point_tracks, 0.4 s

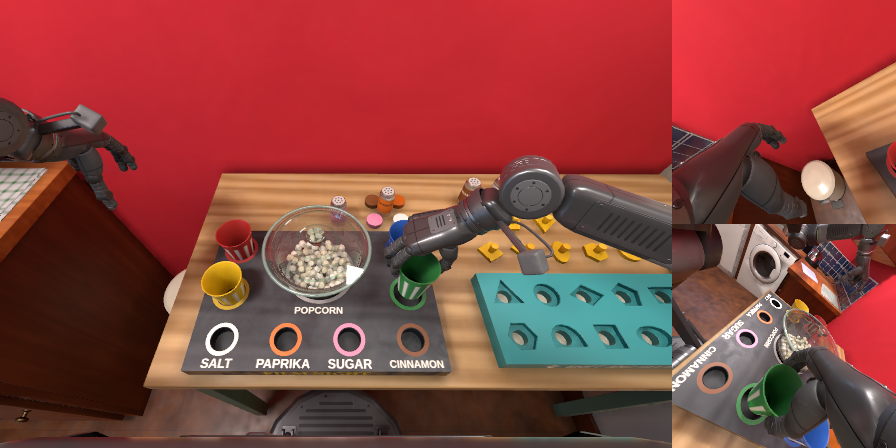R 148 81 519, 0 62 78, -100 -3 2, 63, tips 15 6 124, 24 85 126, 6 84 126, -10 41 59, -21 41 53. L -399 -77 523, 0 62 78, 17 77 -61, 86, tips 15 3 125, 24 -98 125, 6 -97 125, -10 -40 66, -21 -39 59. Base. Head 0 52. Camera 1472, 0 -62 -78
0: (434.0, 227.0, 0.425)
1: (438.9, 267.9, 0.518)
2: (393.4, 266.5, 0.520)
3: (0.015, 0.006, 0.124)
4: (0.024, 0.085, 0.126)
5: (0.006, 0.084, 0.126)
6: (-0.010, 0.041, 0.059)
7: (-0.021, 0.041, 0.053)
10: (70.2, 122.7, 0.429)
11: (108.9, 202.2, 0.491)
12: (126.0, 162.9, 0.556)
13: (0.015, 0.003, 0.125)
14: (0.024, -0.098, 0.125)
15: (0.006, -0.097, 0.125)
16: (-0.010, -0.040, 0.066)
17: (-0.021, -0.039, 0.059)
base: (0.000, 0.000, 0.000)
head: (0.000, 0.901)

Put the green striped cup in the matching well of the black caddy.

0: (433.2, 228.3, 0.429)
1: (434.2, 268.6, 0.522)
2: (397.1, 267.4, 0.524)
3: (0.016, 0.012, 0.124)
4: (0.023, 0.081, 0.126)
5: (0.005, 0.080, 0.125)
10: (70.3, 122.8, 0.429)
11: (108.9, 202.1, 0.491)
12: (126.0, 162.9, 0.556)
13: (0.014, 0.003, 0.124)
14: (0.024, -0.097, 0.125)
head: (0.000, 0.900)
